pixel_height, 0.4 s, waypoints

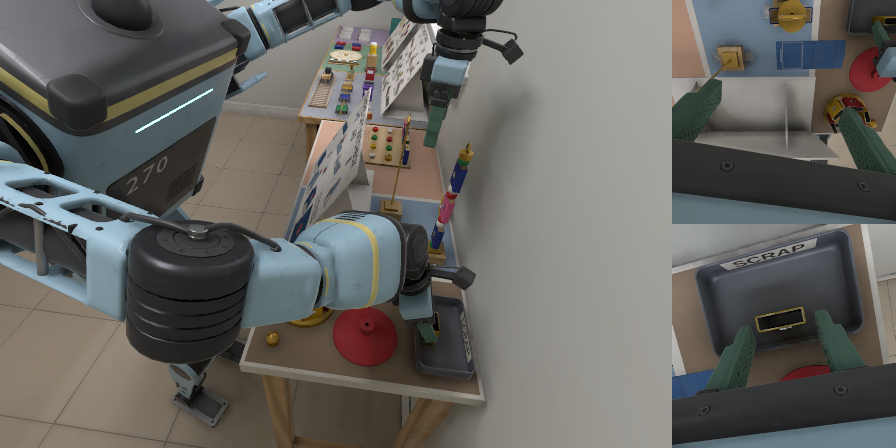R 202 554 344, 43 90 -5, -13 0 -99, 56. L 197 281 578, 0 100 -1, -36 0 -93, 109. Base. Camera 614, 4 68 73, 100 -5 0

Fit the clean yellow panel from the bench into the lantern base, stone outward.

R449364111500519500500 L448138258498489489442
